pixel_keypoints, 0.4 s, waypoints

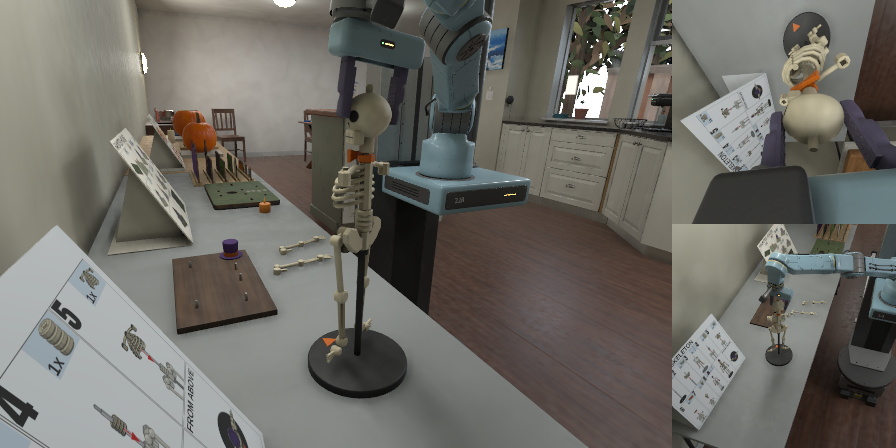R 15 -134 436, -14 96 25, 90 1 44, 53. Camera 363, 2 -95 -31

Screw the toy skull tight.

R528156518488318599537330486
